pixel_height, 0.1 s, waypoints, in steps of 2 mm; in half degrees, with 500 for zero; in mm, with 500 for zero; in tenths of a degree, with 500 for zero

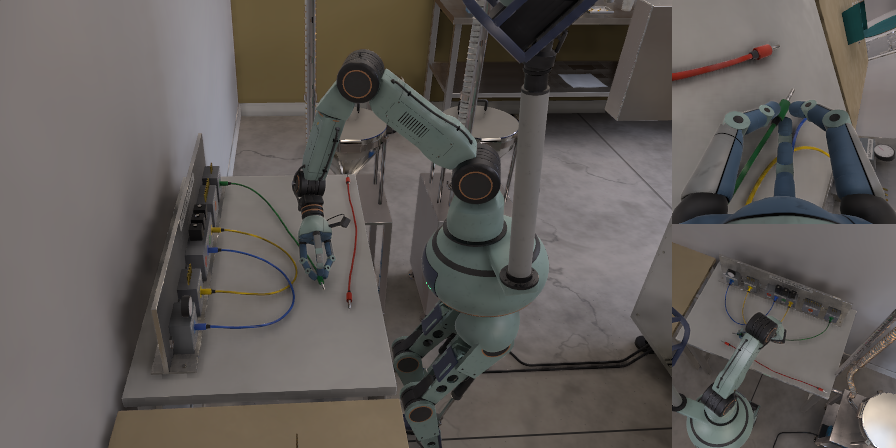R -22 962 1184, 13 54 -83, -82 -42 -40, 13, tips 0 -14 150, 14 7 147, -11 8 151. Base. Camera 1856, 1 57 82, 100 -2 0

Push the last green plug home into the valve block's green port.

R314257461502529498488t500507497i500500500m508490495 B500500501
